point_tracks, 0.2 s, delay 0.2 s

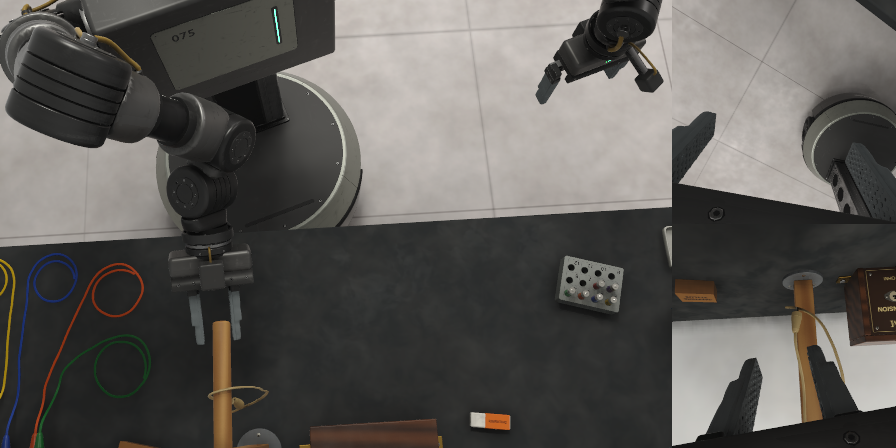R -168 154 981, 6 97 23, 98 -10 18, 40. L 378 -222 1082, 0 29 96, -93 36 -10, 110. Base. Camera 1135, 0 -29 -96
0: (208.5, 250.0, 0.954)
1: (195.9, 334.0, 0.976)
2: (238.2, 328.5, 0.987)
10: (604.5, 40.1, 0.967)
11: (538.9, 95.4, 1.075)
12: (613.0, 67.6, 1.089)
base: (0.000, 0.000, 0.000)

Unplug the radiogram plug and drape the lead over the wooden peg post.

0: (209.1, 248.6, 0.953)
1: (196.3, 332.7, 0.975)
2: (238.5, 327.2, 0.986)
10: (604.5, 40.4, 0.967)
11: (538.9, 95.7, 1.075)
12: (613.0, 67.9, 1.088)
